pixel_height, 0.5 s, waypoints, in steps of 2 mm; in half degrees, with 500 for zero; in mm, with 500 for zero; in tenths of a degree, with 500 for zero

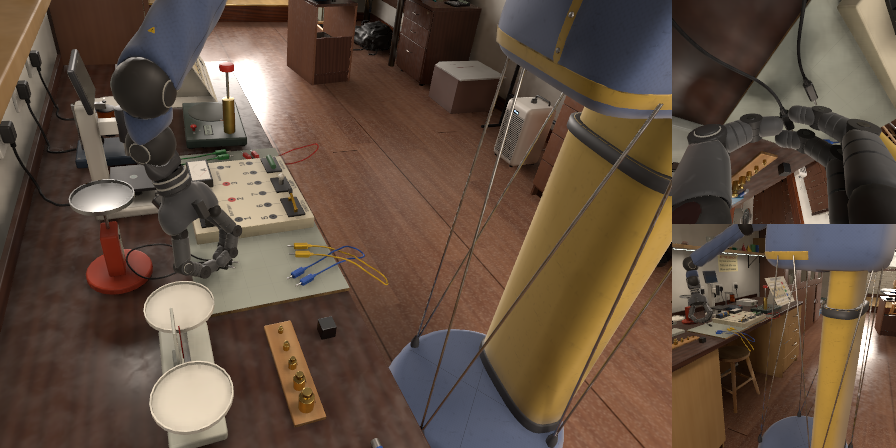R -169 625 694, 37 93 -4, 53 -17 83, 0, tips 0 -13 158, 15 14 162, -15 0 155. Base. Camera 1431, 5 59 81, 100 -9 0

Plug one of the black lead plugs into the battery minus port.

R218259410500500495500t500515490i500478487m500496497 B500500500
